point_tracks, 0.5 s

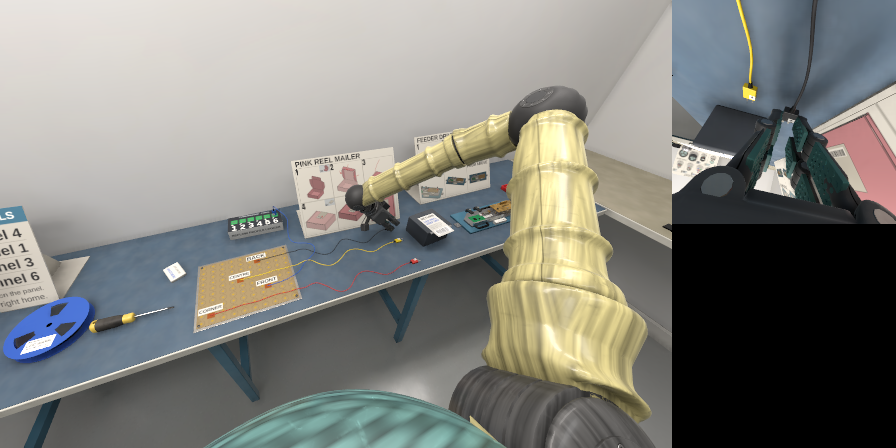R 218 -4 961, 63 36 69, -42 -60 69, 17. Base. Head -25 41. Camera 681, 0 -75 -66
0: (374.4, 210.0, 0.878)
1: (392.8, 224.8, 0.948)
2: (387.5, 219.2, 0.973)
base: (0.000, 0.000, 0.000)
head: (-0.445, 0.716)

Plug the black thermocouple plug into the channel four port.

0: (357.3, 203.4, 0.802)
1: (372.6, 219.6, 0.891)
2: (365.7, 215.0, 0.911)
